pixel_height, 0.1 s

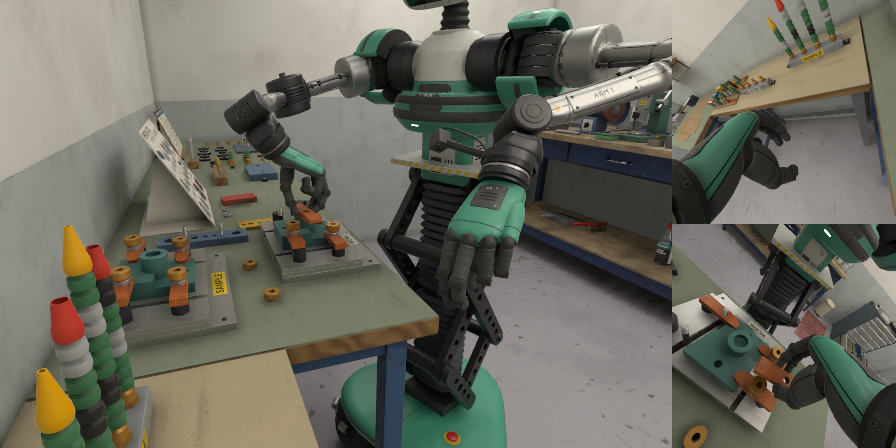R -68 248 799, 0 100 0, 89 0 45, 21, tips 15 29 124, 24 65 125, 6 65 125, -10 43 56, -22 41 51. L 159 252 462, 0 100 -1, 61 1 79, 38, tips 15 -20 124, 24 -73 125, 6 -73 125, -10 -40 66, -22 -39 59. Base. Camera 381, 0 33 94, 100 1 0

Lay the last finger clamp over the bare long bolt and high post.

R303207133500500500485t501515496i499493498m500491497r500499500l500500500 L463288128500500500501t500500500i500500500m500500500r500500500l501500500 B494481481
